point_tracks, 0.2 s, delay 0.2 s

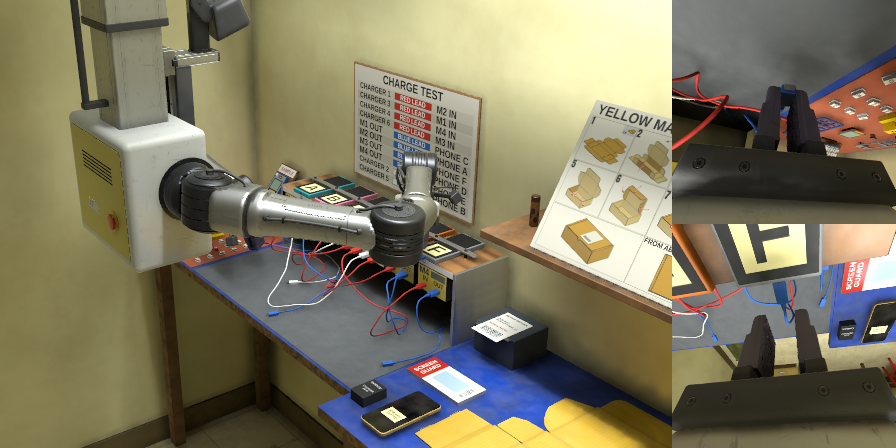R 174 41 1952, -3 93 37, 60 31 -73, 23. L -217 49 2364, 19 75 63, -85 -19 49, 11. Camera 1854, 0 -92 -39
0: (416.8, 190.4, 1.908)
1: (406.8, 238.1, 1.968)
2: (419.6, 244.3, 1.937)
10: (243.3, 207.4, 2.288)
11: (250.2, 240.0, 2.372)
12: (259.4, 242.3, 2.357)

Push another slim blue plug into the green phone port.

0: (395.0, 195.4, 1.858)
1: (383.6, 246.4, 1.907)
2: (402.6, 249.1, 1.894)
10: (258.3, 178.6, 2.184)
11: (254.7, 214.4, 2.264)
12: (262.4, 213.9, 2.267)
